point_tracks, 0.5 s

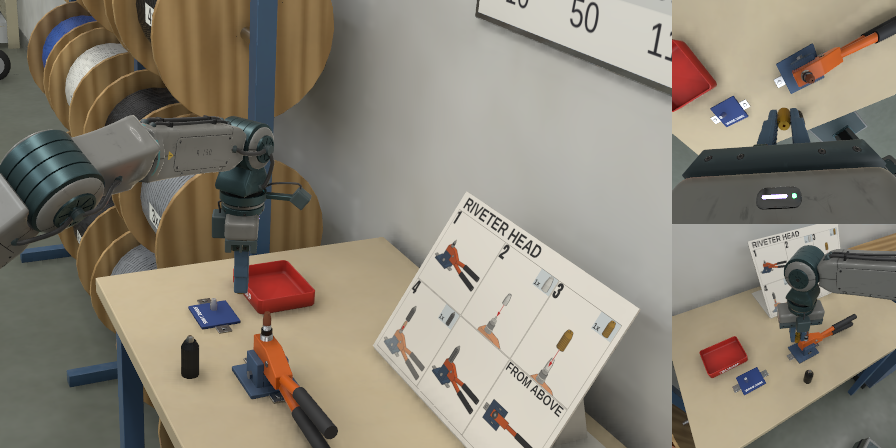R -146 88 1538, -6 92 40, 4 40 -92, 17. Camera 1703, 6 -91 -40
0: (241.8, 208.1, 1.490)
1: (240.9, 274.6, 1.555)
2: (239.8, 285.6, 1.521)

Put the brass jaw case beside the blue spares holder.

0: (217.9, 260.7, 1.566)
1: (216.8, 324.6, 1.622)
2: (217.0, 330.8, 1.604)
